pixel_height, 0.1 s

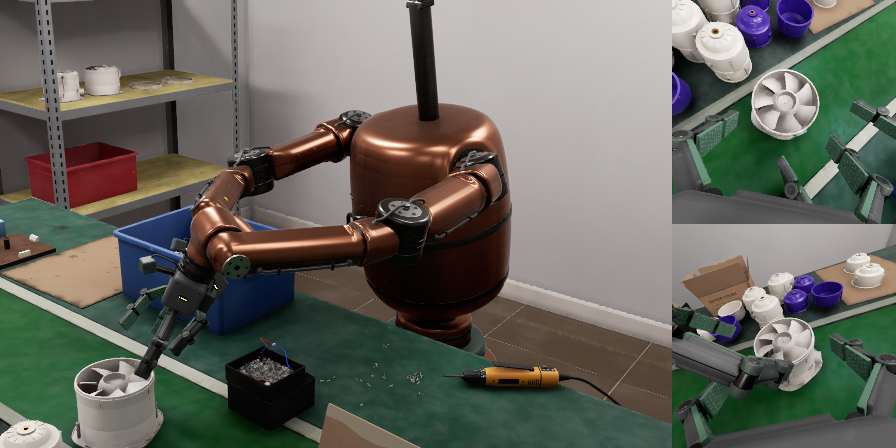R -334 707 1305, -55 52 -65, -76 0 65, 138. L -317 707 1250, -48 88 -1, -3 0 100, 138. Camera 857, 1 34 94, 100 -3 0

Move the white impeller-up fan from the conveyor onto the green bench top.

R146348128 L149364127500500500500
